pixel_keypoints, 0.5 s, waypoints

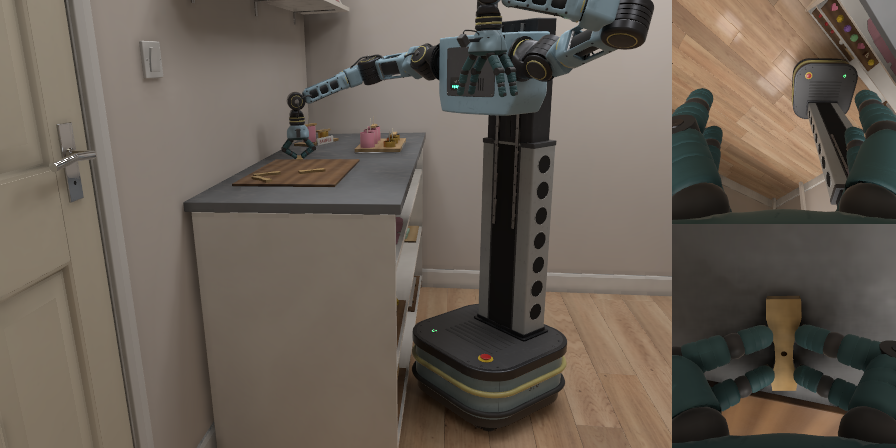R -140 -245 2193, 4 96 28, 99 -7 10, 14, tips 19 -15 109, 19 15 109, -19 15 109, -19 -16 109. L 354 -315 1350, 4 96 27, -53 -21 82, 112, tips 19 66 131, 19 -66 131, -19 -66 131, -19 66 131. Base. Camera 1171, -4 -96 -27

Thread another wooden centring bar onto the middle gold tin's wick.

R461353499460400499465400499t500505497i500492496m500492496r500507495 B500500500
